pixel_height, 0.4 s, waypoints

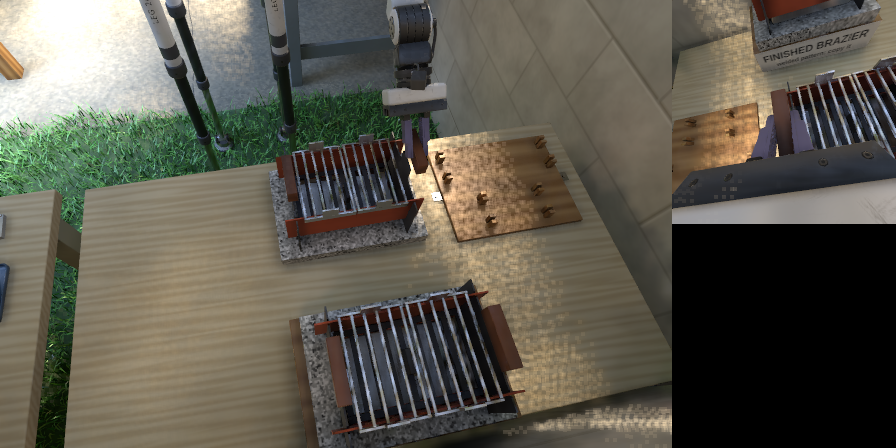R 177 640 468, 14 71 -69, -98 0 -19, 19. Base. Camera 824, 3 90 43, 100 -3 0

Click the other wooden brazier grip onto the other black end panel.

R415153174501499500481 B500500500
